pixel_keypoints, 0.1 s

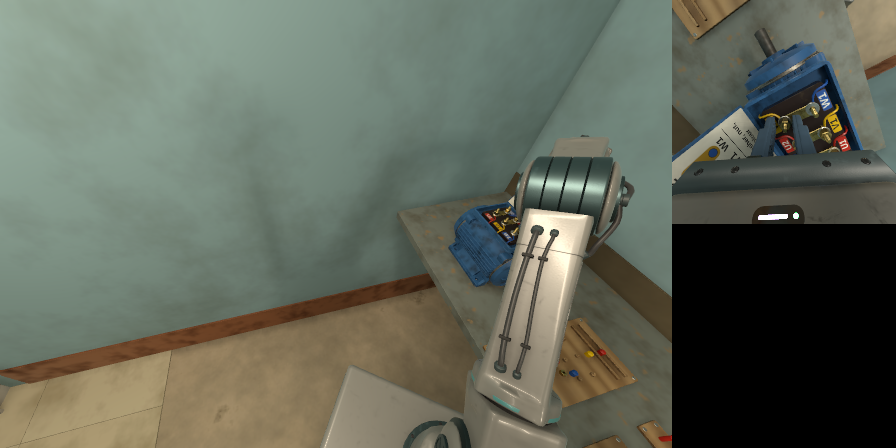R 547 10 741, 0 69 72, -98 -12 12, 22. Base. Camera 750, 0 -69 -73

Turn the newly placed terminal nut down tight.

R717455499695502505688504494 B500500500
